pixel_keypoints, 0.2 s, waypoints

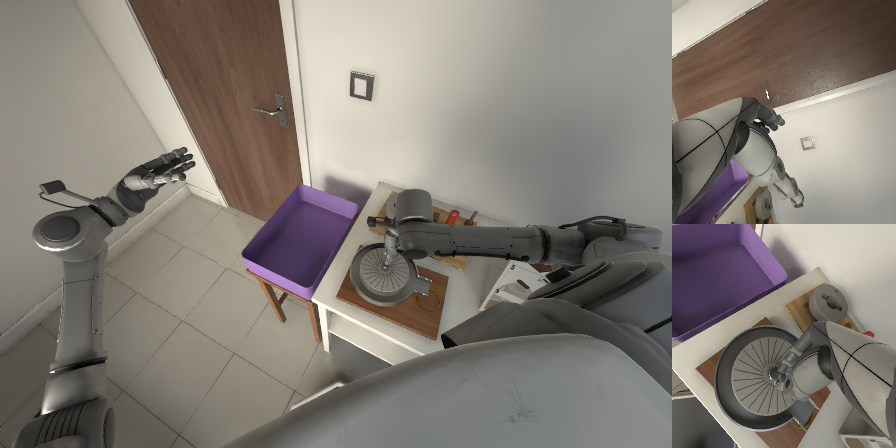R 150 101 752, -8 89 46, 14 -44 89, 0, tips 17 39 133, 18 61 135, 7 48 68, -11 47 60. L -340 -132 570, 90 -42 11, 34 53 -77, 104, tips 9 10 133, 25 -112 135, 7 -113 135, -11 -113 131. Camera 815, 0 -61 -79

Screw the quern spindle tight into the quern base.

R567499491550553500552549498t504533484i506469483m500500500r500499500
